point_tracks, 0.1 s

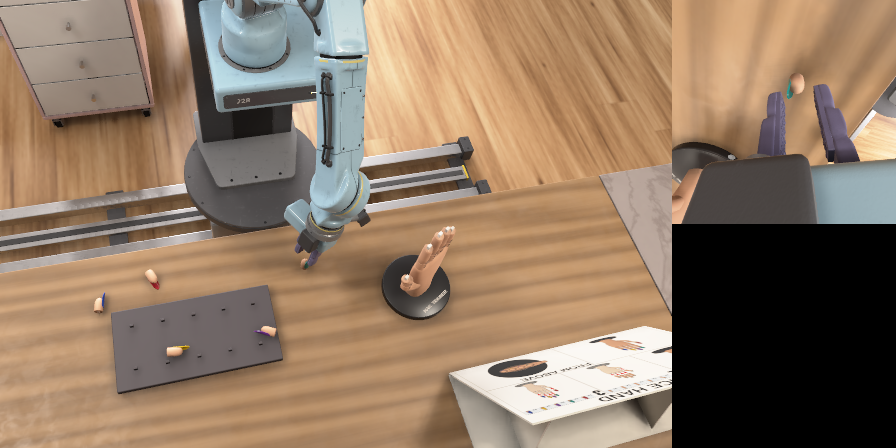R -48 63 1202, -28 63 72, -69 -66 30, 24. Base. Camera 1129, 10 -49 -87
0: (327.1, 216.2, 1.115)
1: (317.7, 264.3, 1.195)
2: (302.0, 248.5, 1.209)
base: (0.000, 0.000, 0.000)

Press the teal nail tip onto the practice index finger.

0: (326.3, 221.3, 1.130)
1: (317.3, 268.7, 1.210)
2: (301.9, 253.0, 1.224)
